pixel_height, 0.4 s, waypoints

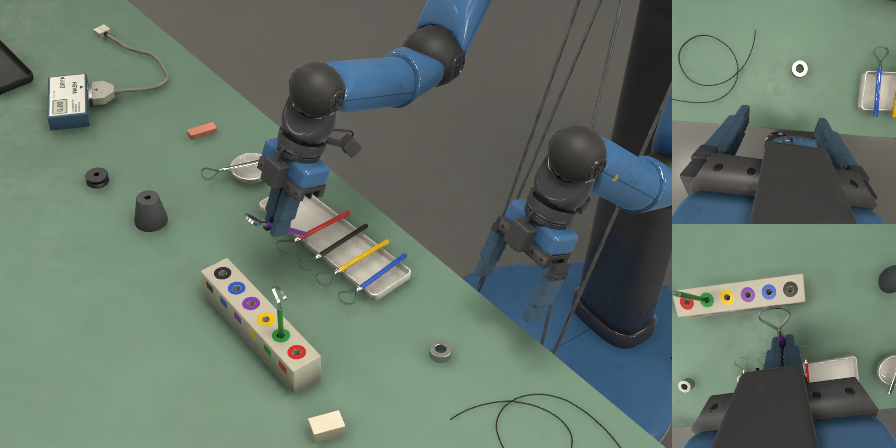R -90 1112 1182, -27 94 -20, -65 -2 76, 7. L 240 1131 1069, -33 92 -22, -56 0 83, 94. Camera 1227, 0 68 73, 100 0 0

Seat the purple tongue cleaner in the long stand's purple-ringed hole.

R266248138466503540493 L508288097
